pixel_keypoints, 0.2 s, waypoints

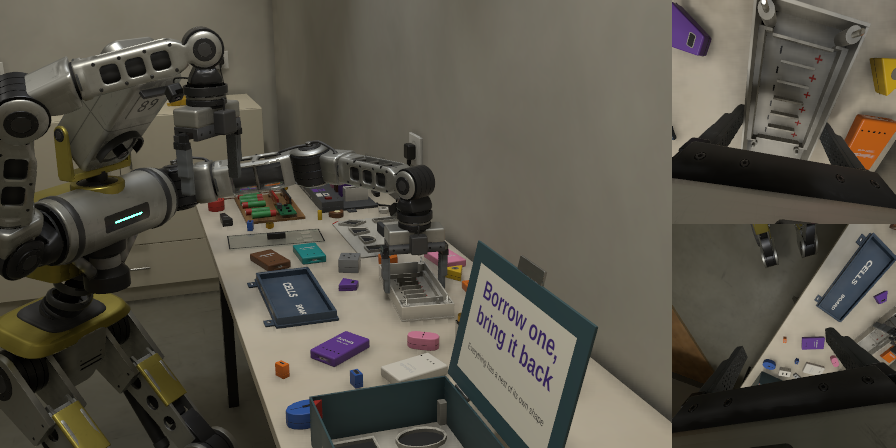R -201 -74 1303, 3 95 30, 50 -28 82, 110. L 155 119 1595, 3 95 31, 99 -6 12, 99. Base. Camera 1430, -3 -95 -30

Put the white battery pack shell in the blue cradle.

R371321500 L576485495601569495549575495
